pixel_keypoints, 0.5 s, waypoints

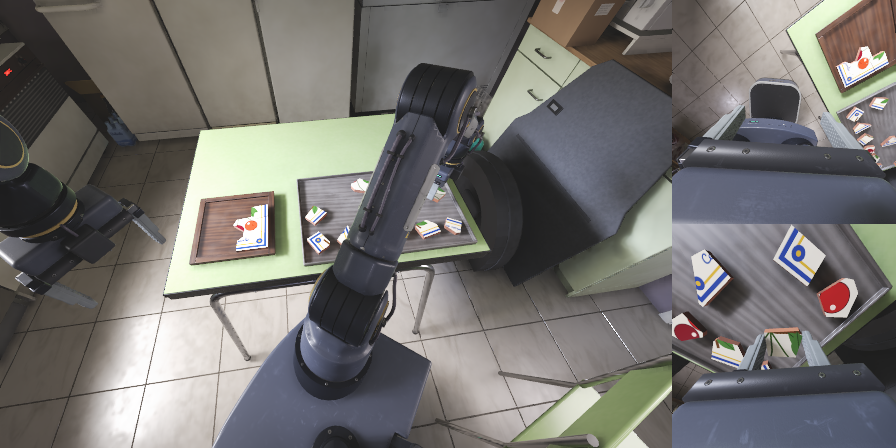R 308 -107 829, 0 56 83, 60 -66 45, 52. L -321 64 404, 0 57 82, 49 -72 49, 110. Base. Head -60 55. Camera 687, 0 -57 -82

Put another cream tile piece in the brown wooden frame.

R543406477531459485544443475 L219493500323514500247616501 B500500500 E500500
